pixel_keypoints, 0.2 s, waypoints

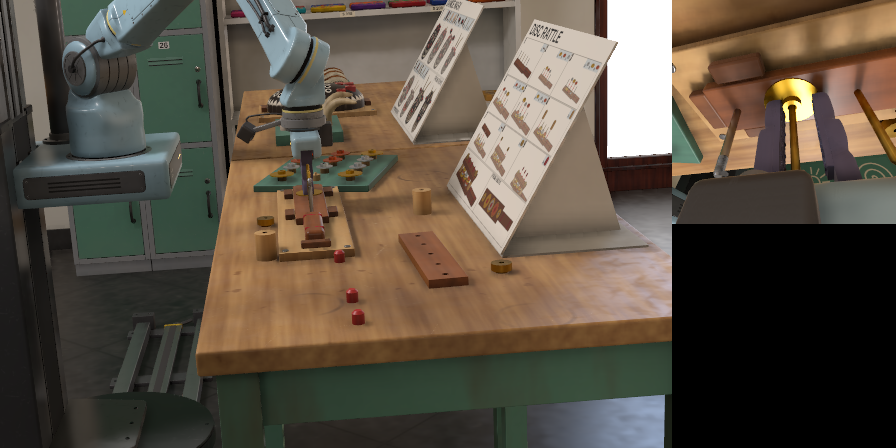R -45 -64 1761, 6 97 24, 7 24 -97, 21. Base. Camera 405, -6 -97 -25

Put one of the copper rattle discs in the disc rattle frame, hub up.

R466319499470428501471437498
